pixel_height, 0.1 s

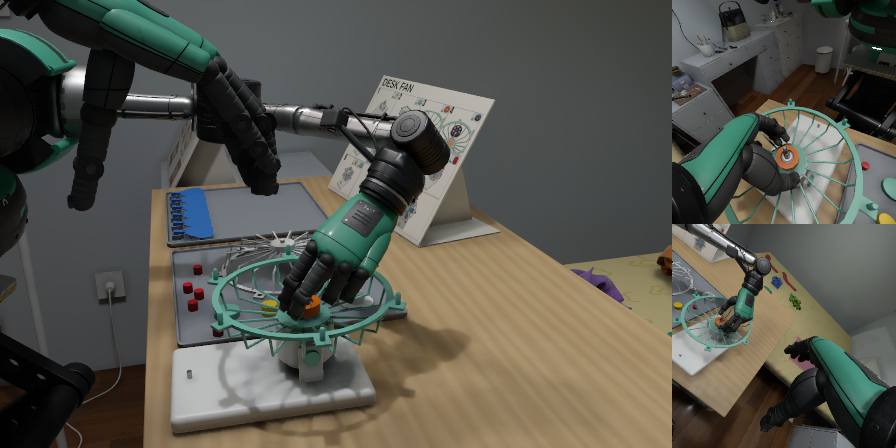R -114 120 412, 0 100 0, 92 0 40, 96, tips 15 -12 123, 21 106 124, 4 106 125, -13 107 122, -28 104 102. L -38 327 653, -42 89 19, 40 -1 92, 49, tips 14 -14 124, 23 -77 126, 6 -78 125, -10 -41 63, -21 -39 59. Base. Camera 442, 0 34 94, 100 1 0

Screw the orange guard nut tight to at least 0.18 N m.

R171183322500500500500t500500500i500500500r500500500 L304293116500500500493t501493500i500504500m500503500r500501503l500499500 B500499500
